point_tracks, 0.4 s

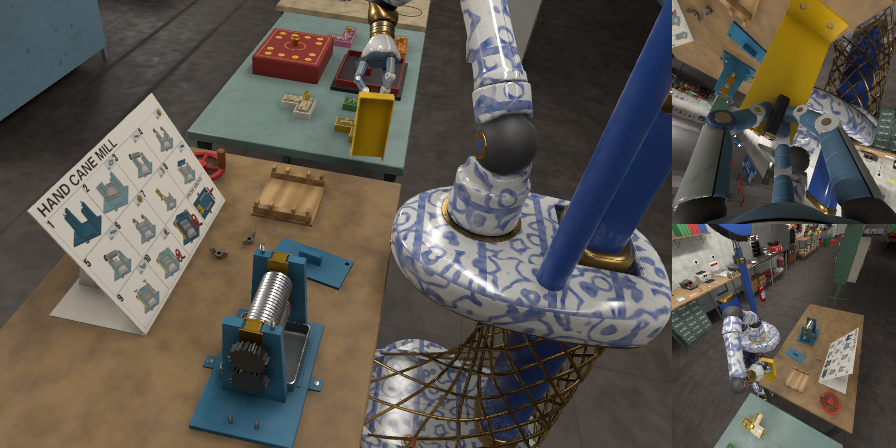R 101 -295 1216, -6 99 -15, 100 6 4, 8, tips 0 -23 147, 7 1 145, -5 1 145. Base. Camera 807, 8 -76 -65
0: (380.4, 49.2, 1.235)
1: (372.3, 96.7, 1.216)
2: (384.0, 97.6, 1.217)
3: (0.000, -0.023, 0.147)
4: (0.007, 0.001, 0.145)
5: (-0.005, 0.001, 0.145)
base: (0.000, 0.000, 0.000)

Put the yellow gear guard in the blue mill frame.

0: (380.3, 49.3, 1.235)
1: (371.6, 96.7, 1.216)
2: (384.5, 97.6, 1.217)
3: (0.000, 0.004, 0.133)
4: (-0.005, -0.017, 0.131)
5: (0.005, -0.017, 0.132)
base: (0.001, 0.004, 0.000)
